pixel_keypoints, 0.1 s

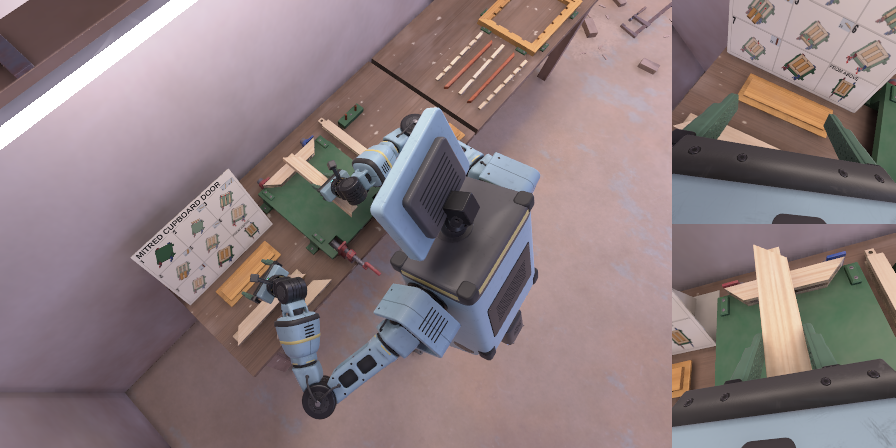R -55 -153 1541, -53 -23 82, 68 -69 24, 48. L -261 176 1398, -64 -7 77, 46 -83 30, 110. Base. Camera 2360, -3 -37 -93

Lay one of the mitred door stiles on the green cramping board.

R492463488469462489480446488 L439589500430554500409605500 B500500500
